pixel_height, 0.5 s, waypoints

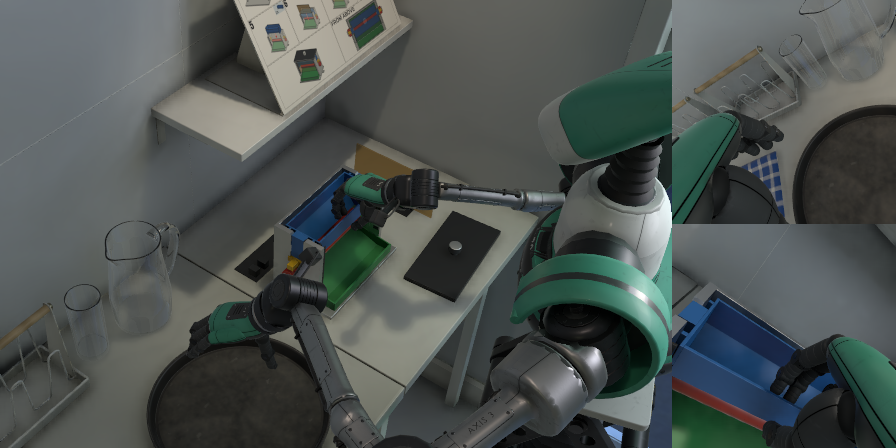R 97 1204 1273, -20 97 16, -74 -26 62, 22, tips 15 28 124, 24 66 125, 6 65 125, -10 41 63, -22 40 57. L -91 1116 864, 0 100 0, 94 0 -33, 96, tips 15 12 123, 21 -106 124, 4 -106 125, -13 -107 122, -28 -104 102. Base. Camera 1360, 4 69 72, 100 -6 0

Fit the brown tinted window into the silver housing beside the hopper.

R355198199500512500508t500496500i500503500m500504500r500499503l500500502 L236350244500500500500 B500500500
